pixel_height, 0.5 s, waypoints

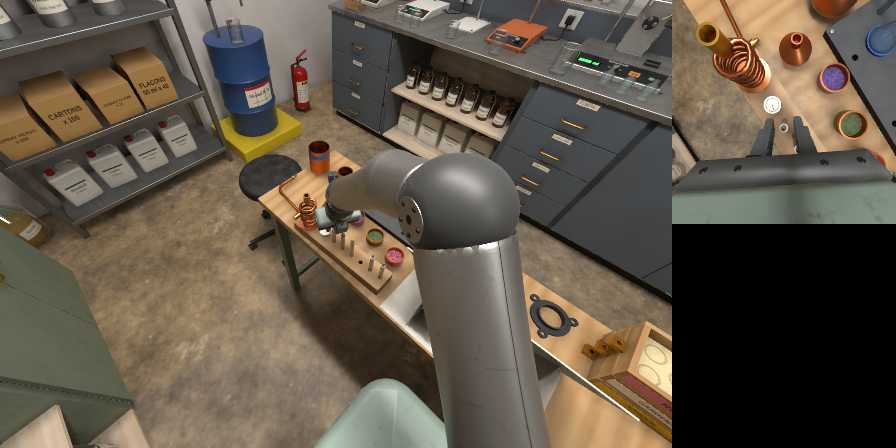R -6 652 487, -10 94 33, 96 0 29, 26. Base. Head 46 53. Camera 766, 0 80 60, 100 0 0

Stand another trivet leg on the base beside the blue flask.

R333231085500500500500 B500500500
